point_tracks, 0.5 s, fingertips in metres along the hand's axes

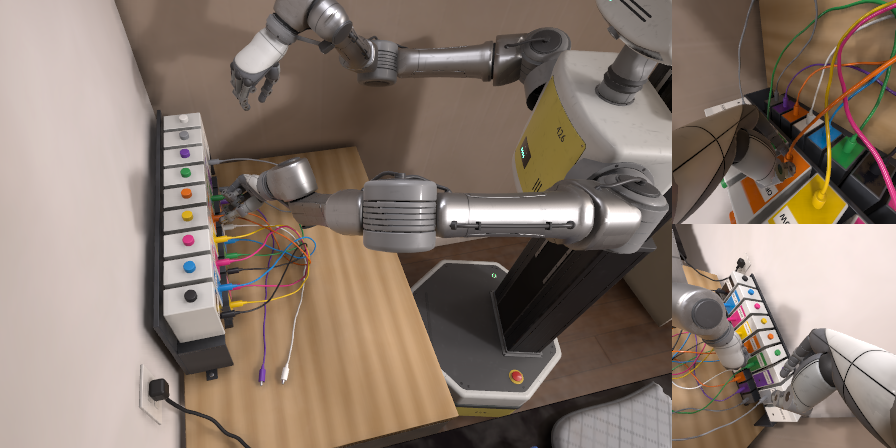R -173 -262 925, -22 44 87, -73 52 -45, 12, tips 15 31 134, 16 71 136, 7 47 80, -11 43 71. L -262 -20 1021, -79 59 15, 23 52 -82, 4, tips 16 -37 134, 18 -64 136, 7 -49 68, -11 -46 60. Base. Camera 966, 4 -61 -79
0: (257.7, 56.5, 0.820)
1: (259.8, 97.1, 0.932)
2: (247.6, 103.0, 0.918)
3 thumb: (0.015, 0.031, 0.134)
4 index: (0.016, 0.071, 0.136)
5 middle: (0.007, 0.047, 0.080)
6 ring: (-0.011, 0.043, 0.071)
10: (262.5, 183.6, 1.003)
11: (223.3, 217.0, 1.011)
12: (223.1, 211.9, 1.031)
13 thumb: (0.016, -0.037, 0.134)
14 index: (0.018, -0.064, 0.136)
15 middle: (0.007, -0.049, 0.068)
16 ring: (-0.011, -0.046, 0.060)
base: (0.000, 0.000, 0.000)

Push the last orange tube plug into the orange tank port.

0: (257.4, 56.8, 0.820)
1: (259.6, 97.2, 0.932)
2: (247.4, 103.2, 0.918)
3 thumb: (0.015, 0.030, 0.134)
4 index: (0.016, 0.070, 0.136)
5 middle: (0.006, 0.047, 0.080)
10: (277.7, 173.2, 0.986)
11: (238.4, 208.9, 0.990)
12: (237.4, 202.0, 1.017)
13 thumb: (0.015, -0.031, 0.134)
14 index: (0.016, -0.072, 0.136)
15 middle: (0.007, -0.048, 0.075)
16 ring: (-0.011, -0.043, 0.067)
